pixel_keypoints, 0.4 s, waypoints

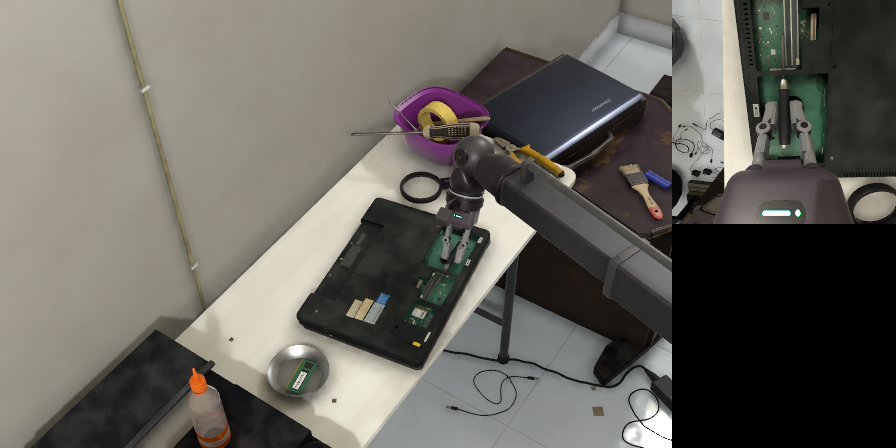R 219 57 1695, -15 92 35, -89 -28 37, 13. Camera 1292, -7 -70 -71

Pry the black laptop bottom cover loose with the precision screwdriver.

R630448505622540506612535503
